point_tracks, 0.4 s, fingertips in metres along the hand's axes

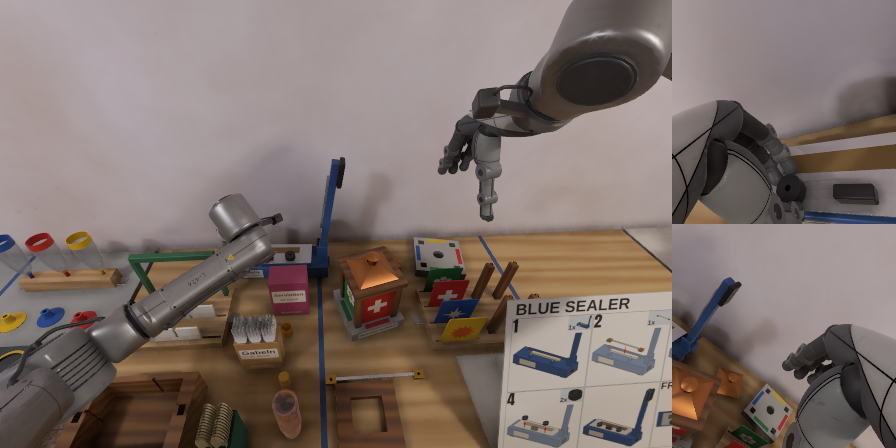R 191 -55 464, 0 76 65, -10 -64 76, 104, tips 9 -10 133, 25 112 135, 7 113 135, -11 113 131. L -242 78 811, -1 76 64, 52 55 -65, 25, tips 15 -30 134, 25 -72 135, 6 -70 135, -11 -45 62. Base. Head -6 40. Camera 669, 0 -76 -65
0: (488.5, 105.1, 0.386)
1: (481.7, 211.4, 0.417)
2: (447.2, 165.2, 0.510)
3 thumb: (0.009, -0.010, 0.133)
4 index: (0.025, 0.112, 0.135)
5 middle: (0.007, 0.113, 0.135)
6 ring: (-0.011, 0.113, 0.131)
10: (233.4, 217.0, 0.733)
11: (245.5, 258.0, 0.796)
12: (239.9, 247.4, 0.825)
13 thumb: (0.015, -0.030, 0.134)
14 index: (0.025, -0.072, 0.135)
15 middle: (0.006, -0.070, 0.135)
16 ring: (-0.011, -0.045, 0.062)
base: (0.000, 0.000, 0.000)
head: (-0.098, 0.701)

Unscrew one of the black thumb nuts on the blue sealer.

0: (488.6, 105.4, 0.387)
1: (481.9, 211.4, 0.417)
2: (447.5, 165.4, 0.511)
10: (232.9, 217.2, 0.733)
11: (237.5, 259.3, 0.793)
12: (247.4, 246.6, 0.828)
13 thumb: (0.015, -0.028, 0.135)
15 middle: (0.006, -0.074, 0.135)
16 ring: (-0.011, -0.044, 0.067)
base: (0.000, 0.000, 0.001)
